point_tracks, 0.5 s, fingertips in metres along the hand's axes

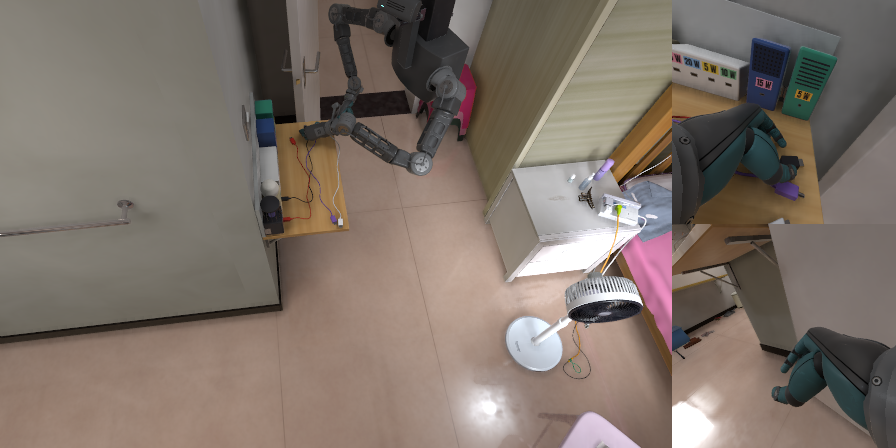R 64 -504 2379, 31 92 25, -91 36 -22, 14, tips 15 27 124, 15 68 126, 6 43 74, -10 40 66. L -130 -418 2009, -39 -22 89, 86 -44 26, 19, tips 15 -23 124, 15 -71 126, 6 -43 74, -10 -41 66. Base. Camera 2357, 1 -50 -87
0: (340.3, 103.5, 2.349)
1: (350.3, 125.1, 2.383)
2: (344.4, 127.2, 2.375)
3 thumb: (0.015, 0.027, 0.124)
4 index: (0.015, 0.068, 0.126)
5 middle: (0.006, 0.043, 0.074)
6 ring: (-0.010, 0.040, 0.066)
10: (314.9, 128.9, 1.902)
11: (309.3, 126.1, 2.014)
12: (301.5, 129.5, 2.004)
13 thumb: (0.015, -0.023, 0.124)
14 index: (0.015, -0.071, 0.126)
15 middle: (0.006, -0.043, 0.074)
16 ring: (-0.010, -0.041, 0.066)
base: (0.000, 0.000, 0.000)

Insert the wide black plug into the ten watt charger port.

0: (340.3, 103.5, 2.350)
1: (350.3, 125.1, 2.383)
2: (344.4, 127.2, 2.375)
3 thumb: (0.016, 0.026, 0.124)
5 middle: (0.006, 0.044, 0.074)
10: (315.0, 130.0, 1.908)
11: (309.3, 127.2, 2.020)
12: (301.6, 130.5, 2.010)
14 index: (0.014, -0.071, 0.126)
15 middle: (0.006, -0.043, 0.073)
